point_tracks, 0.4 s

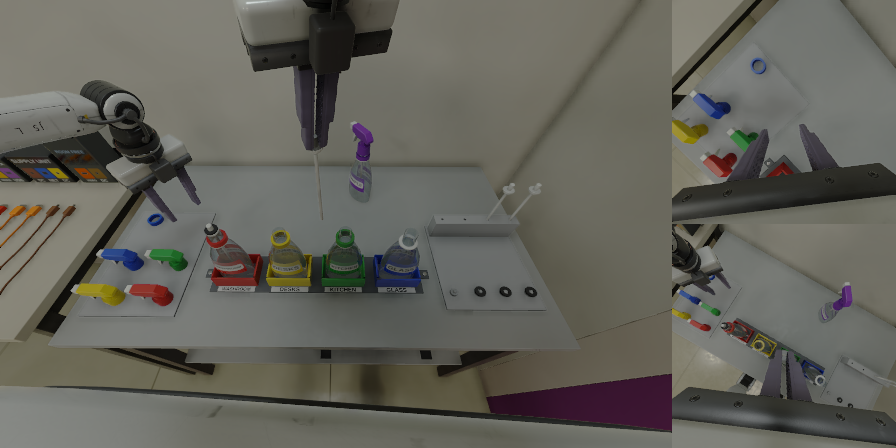R -30 -121 341, -10 40 91, 93 -29 22, 9. L -375 -41 603, -8 57 82, 57 -65 51, 56. Base. Head 3 52. Camera 1324, 0 -62 -79
0: (315.8, 43.6, 0.231)
1: (303.6, 137.7, 0.337)
2: (323.2, 133.4, 0.344)
10: (157.1, 169.9, 0.505)
11: (195.4, 197.3, 0.623)
12: (167.8, 216.3, 0.584)
base: (0.000, 0.000, 0.000)
head: (0.059, 0.907)

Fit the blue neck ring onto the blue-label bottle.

0: (230.1, 43.8, 0.214)
1: (244.9, 143.5, 0.319)
2: (265.1, 138.6, 0.326)
10: (133.3, 177.6, 0.551)
11: (175.1, 201.8, 0.667)
12: (145.6, 217.0, 0.635)
head: (0.057, 0.907)
